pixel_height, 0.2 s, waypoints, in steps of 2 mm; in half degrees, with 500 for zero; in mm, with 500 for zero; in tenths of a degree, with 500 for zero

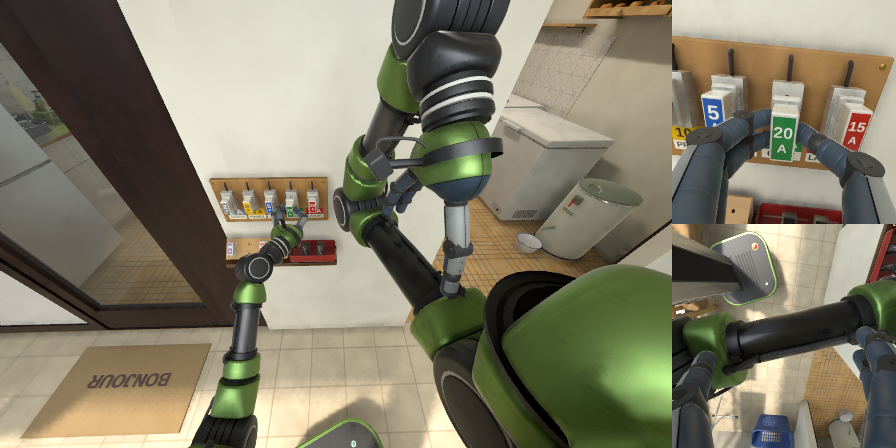R 111 218 212, -2 100 1, -23 -1 97, 126, tips 0 -75 146, 12 74 147, -12 74 147. L -146 449 564, -7 0 100, 100 0 7, 15, tips 0 16 144, 12 -16 146, -12 -16 146. Base. Camera 1530, 0 67 74, 100 0 0

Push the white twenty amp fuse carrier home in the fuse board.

R417238656 L290206541500500499485t500473486i500522490m500521490 B500500500
